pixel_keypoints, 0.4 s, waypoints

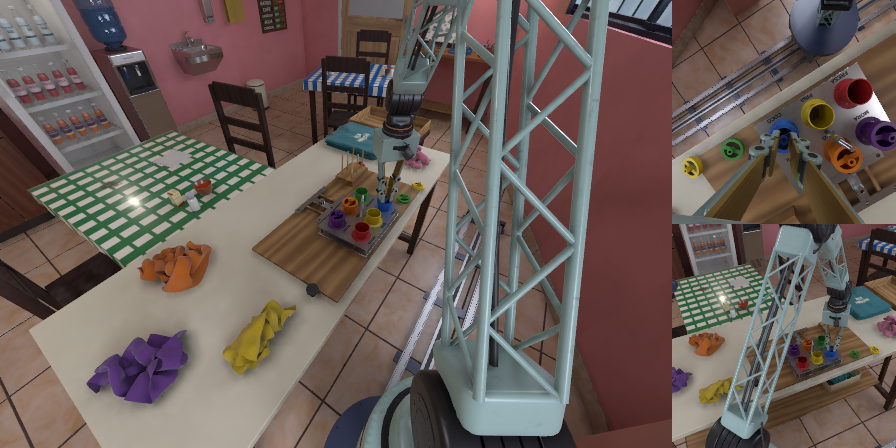R 182 -107 941, 0 71 70, -96 19 -19, 19. Base. Head -22 44. Camera 700, 0 -71 -70

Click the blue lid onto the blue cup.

R554411497555452499543455496 B500500500 E501500
